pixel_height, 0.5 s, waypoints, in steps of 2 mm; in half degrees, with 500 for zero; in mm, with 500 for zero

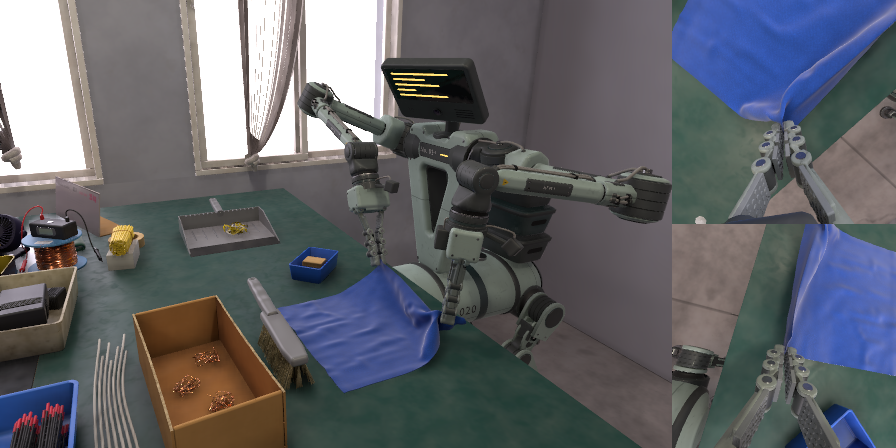R 94 417 990, 14 89 -44, -90 -7 -43, 3. L 200 423 755, -12 99 -5, 20 7 98, 2. Camera 1244, 0 32 95, 100 0 0

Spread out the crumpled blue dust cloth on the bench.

R392268396506498495503 L464323394503500494501
